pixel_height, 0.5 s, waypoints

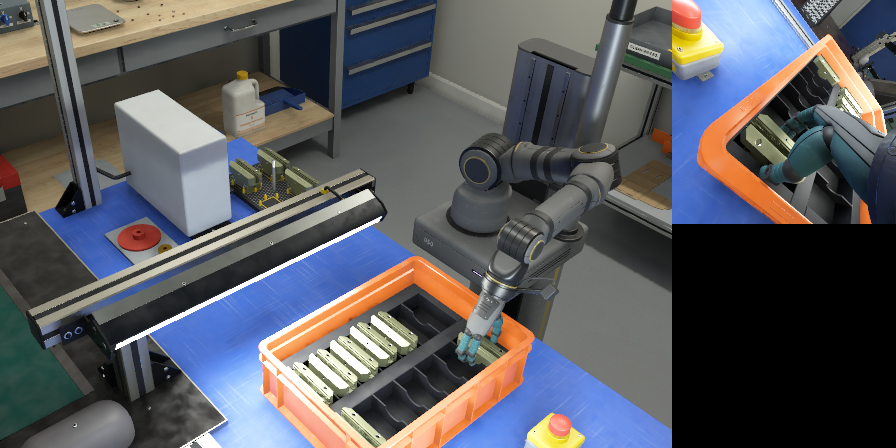R 294 977 954, 13 98 11, -74 17 -65, 52, tips 13 7 104, 17 72 105, 4 72 105. Base. Camera 1051, 2 59 80, 100 -3 0

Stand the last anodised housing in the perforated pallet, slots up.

R481348074500500500470t501527495i500481497m500488498 B500500500
